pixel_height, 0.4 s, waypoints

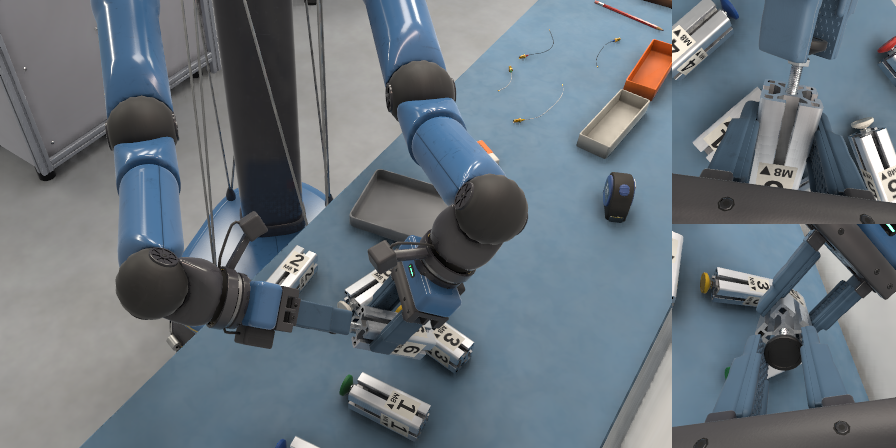R -6 708 506, 86 50 14, 49 -68 -55, 29. L 53 736 515, -50 86 -8, -16 -1 99, 40. Camera 870, 0 73 69, 100 0 0

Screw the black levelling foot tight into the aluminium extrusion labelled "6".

R332319163593555515498 L379326135500500500490
